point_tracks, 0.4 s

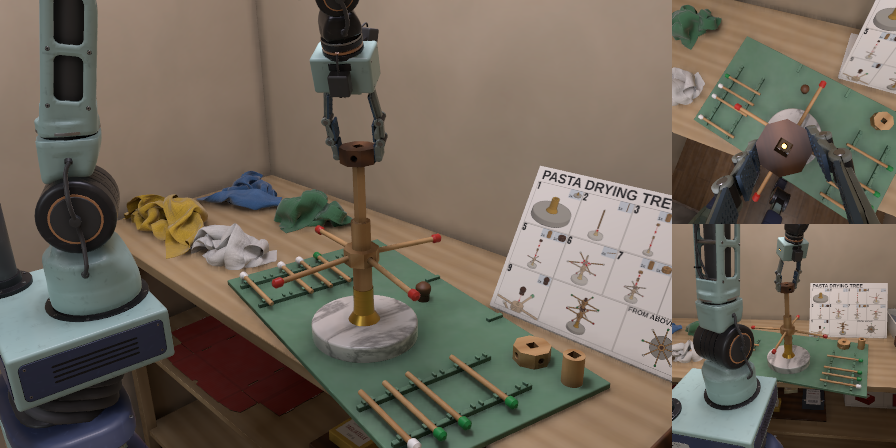R 37 -130 1158, 14 74 66, 96 6 -28, 59. Base. Camera 700, -5 -92 -38
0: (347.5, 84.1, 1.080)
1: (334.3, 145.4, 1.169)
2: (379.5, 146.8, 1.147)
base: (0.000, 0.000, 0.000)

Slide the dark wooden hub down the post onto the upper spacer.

0: (347.6, 91.0, 1.084)
1: (337.2, 151.6, 1.172)
2: (376.9, 152.9, 1.153)
